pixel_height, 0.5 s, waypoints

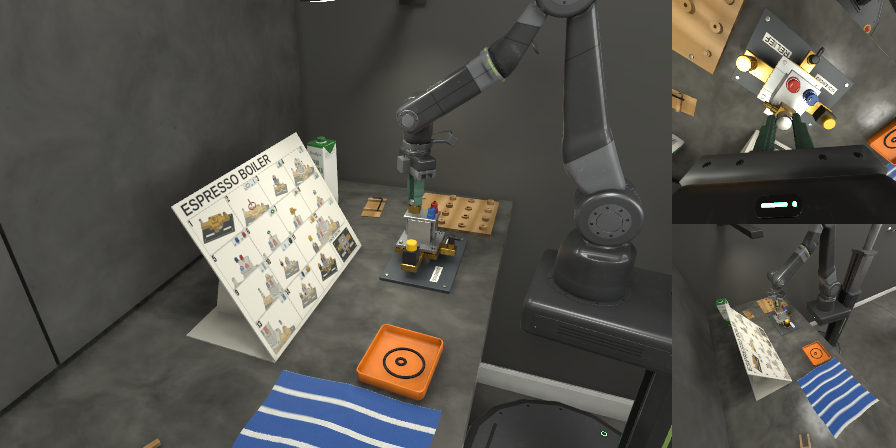R 180 490 1060, 0 100 0, 29 0 -96, 23. Base. Camera 664, -2 46 89, 100 4 0

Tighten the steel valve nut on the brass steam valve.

R414197173500560500515 B500500500
